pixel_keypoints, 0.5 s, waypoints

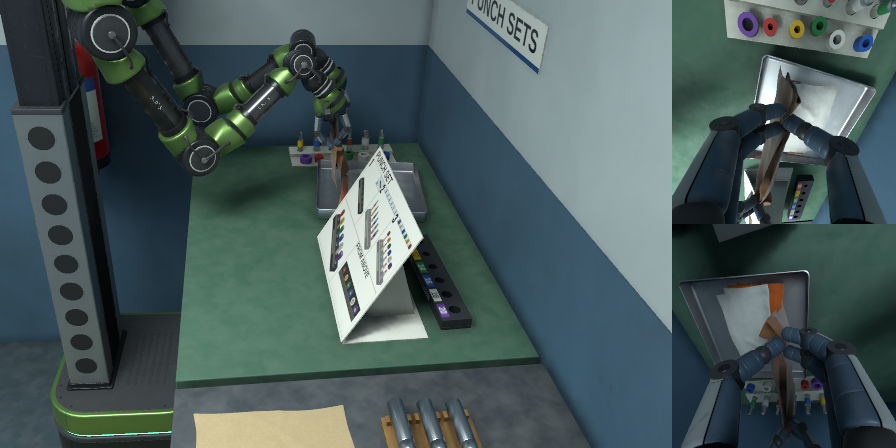R -8 -221 1847, 7 85 52, -100 7 1, 0, tips 0 -7 143, 12 6 144, -12 6 144. L -7 -313 1998, 6 84 54, 98 -16 13, 0, tips 0 7 142, 12 -7 144, -12 -7 144. Base. Camera 1798, 4 -85 -52

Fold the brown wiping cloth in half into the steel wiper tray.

R524315506529377506521377505t500516492i500487494m500489495 L523283506527340505520341505t500485492i500511495m500512495
